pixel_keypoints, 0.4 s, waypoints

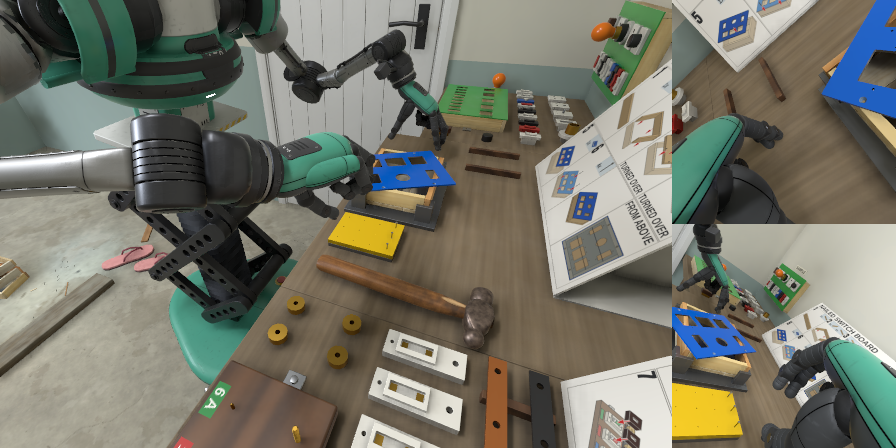R 11 -35 420, 41 48 78, 68 -73 9, 34, tips 15 23 124, 24 71 126, 6 71 125, -10 41 66, -21 39 59. L 198 -212 808, -5 76 65, -92 -29 26, 96, tips 16 12 123, 22 -108 123, 6 -106 125, -10 -40 66, -21 -39 59. Base. Camera 1185, -2 -78 -62

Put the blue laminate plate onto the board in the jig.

R463364500493483500522435501t500499500m500500499l500500500 L585317521554379517595394521t500500500i500500500m500500500l500500500 B500500500
